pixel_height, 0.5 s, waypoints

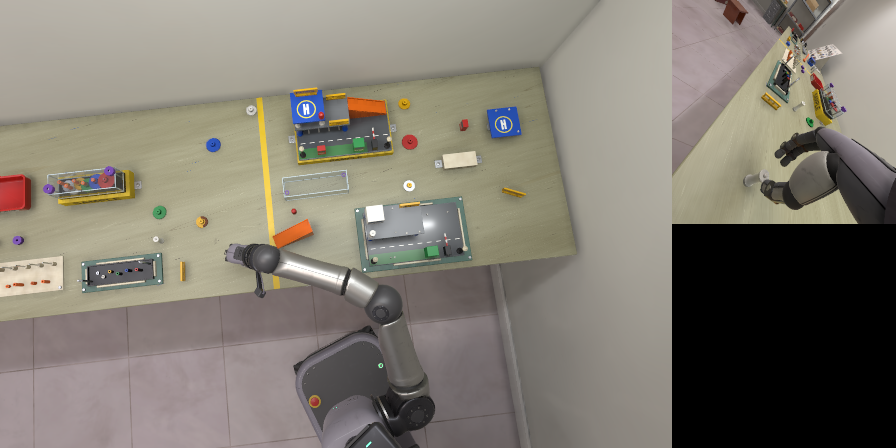R -265 1246 103, 0 100 -1, -96 0 27, 29, tips 13 19 104, 20 60 105, 5 60 106, -8 34 56. Base. Camera 1319, 0 99 16, 100 0 0

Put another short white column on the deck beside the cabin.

R245260033501500500492t500504500i500497500m500494499r501500500 B500500500
